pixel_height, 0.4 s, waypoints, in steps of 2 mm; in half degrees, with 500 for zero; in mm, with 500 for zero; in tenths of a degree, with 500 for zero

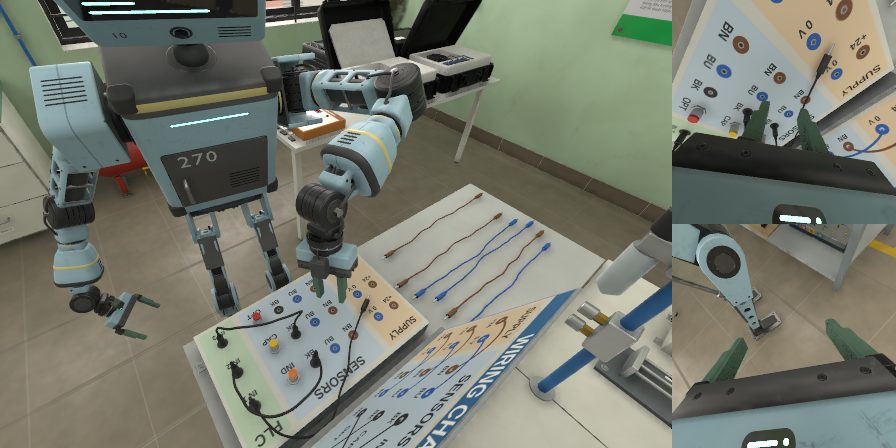R -642 1031 568, 68 73 5, 2 5 -100, 110. L 6 552 373, 10 97 -22, 92 -18 -36, 40. Base. Camera 1512, 2 69 73, 100 -3 0

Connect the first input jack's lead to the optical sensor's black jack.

R149320241 L352287483555512478500 B500500500
